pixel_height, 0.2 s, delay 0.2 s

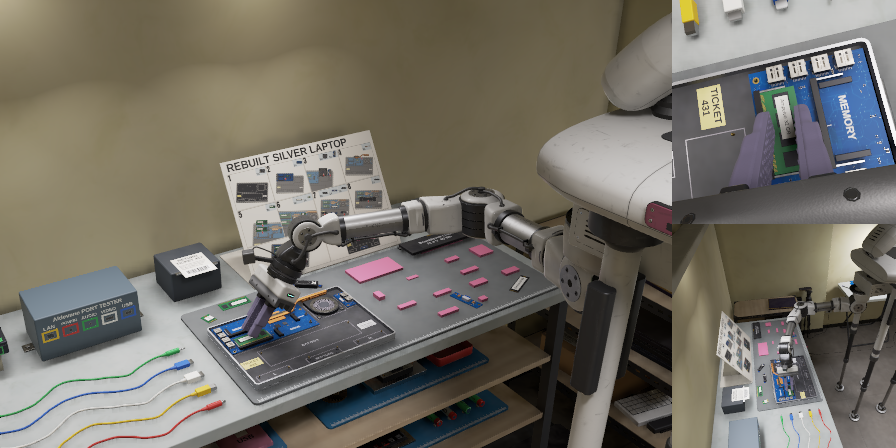R -175 914 1380, -50 81 -30, -53 -1 85, 18. Base. Camera 962, 0 44 90, 100 0 0

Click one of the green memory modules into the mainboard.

R251331039500500500490 B500500500
